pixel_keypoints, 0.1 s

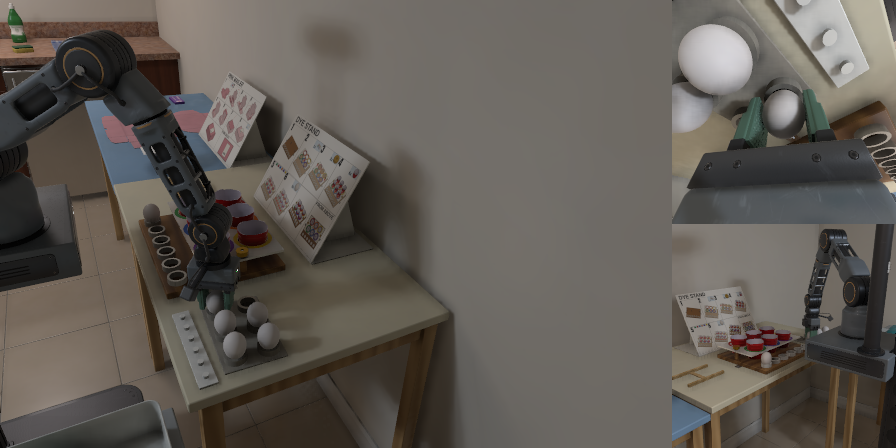R -256 166 1030, -6 87 49, -100 -9 3, 43. Base. Camera 705, 6 -87 -49

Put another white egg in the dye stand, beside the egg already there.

R373530495390602495364598495 B500500500
